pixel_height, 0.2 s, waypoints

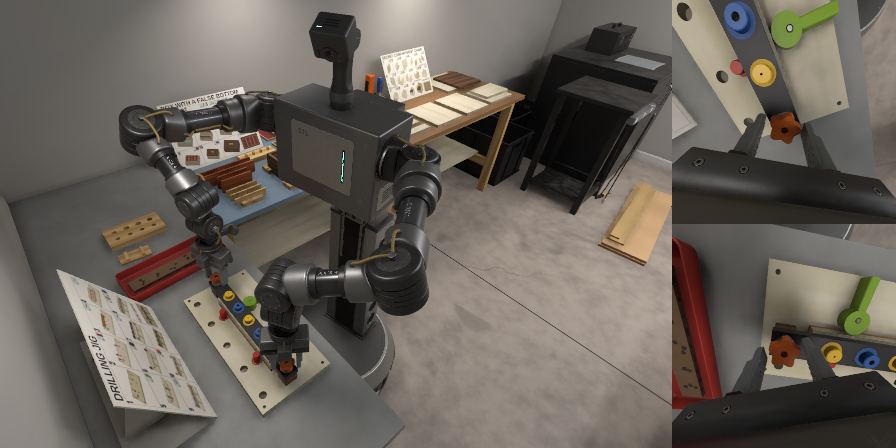R -322 860 784, -1 100 0, 89 0 -45, 50. L -87 860 511, 0 100 0, 99 0 11, 50. Base. Camera 948, 3 63 77, 100 -4 0

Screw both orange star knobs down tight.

R216276088501453500500 L285362087500447500500 B500500500
